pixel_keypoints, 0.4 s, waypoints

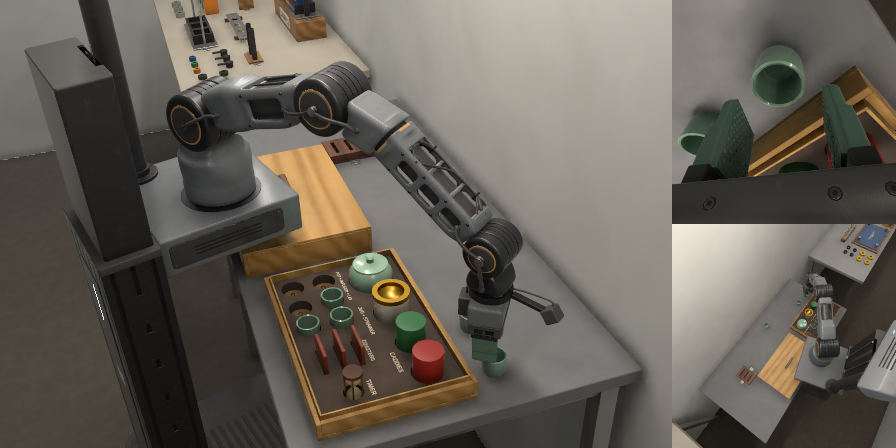R 250 192 1245, 7 83 55, -34 54 -77, 55. Base. Camera 1725, -7 -83 -55

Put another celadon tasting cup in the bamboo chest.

R660608512 B500500500
